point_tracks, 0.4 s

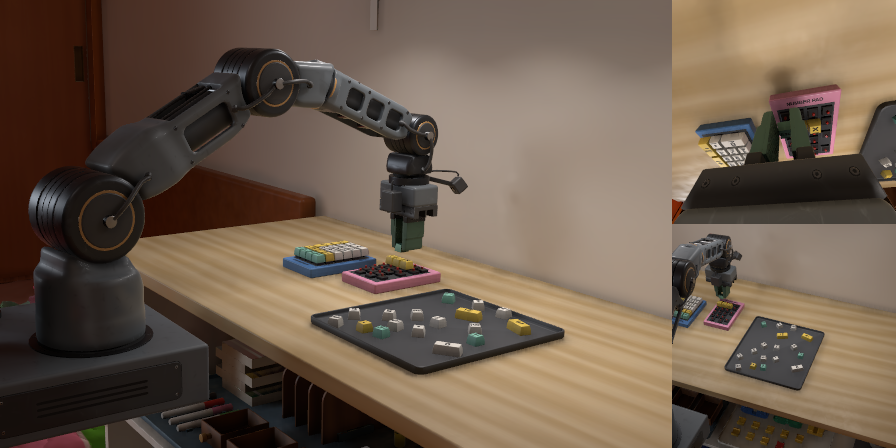R 124 30 1553, -2 98 21, 58 18 -80, 17. Base. Camera 407, 2 -98 -21
0: (408.3, 172.3, 1.528)
1: (399.3, 238.3, 1.568)
2: (412.9, 242.4, 1.538)
base: (0.000, 0.000, 0.000)

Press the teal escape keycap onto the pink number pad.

0: (407.5, 181.1, 1.531)
1: (399.1, 247.0, 1.569)
2: (411.6, 250.9, 1.542)
